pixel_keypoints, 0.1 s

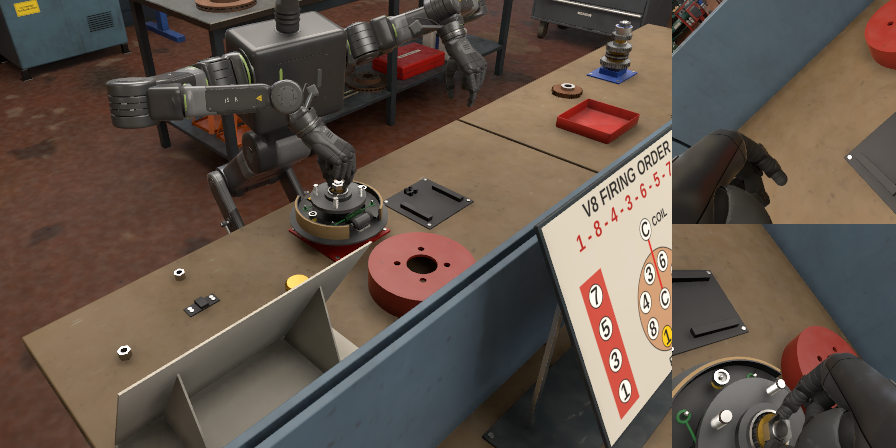R 4 -93 1307, 2 82 58, 94 18 -29, 7, tips 15 32 124, 15 64 125, 7 44 64, -10 41 57, -22 41 52. L 307 -311 1451, 2 81 58, -57 -47 67, 31, tips 15 -15 125, 15 -78 125, 6 -43 74, -10 -40 66, -22 -39 60. Base. Camera 1639, -3 -81 -58

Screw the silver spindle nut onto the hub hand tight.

R499363499497435501504439499t505533485i506466484m500501499r499501499l500500500 L628239500617307498629315502t500500500i500500500m500500499r500499500l500500500 B500500500
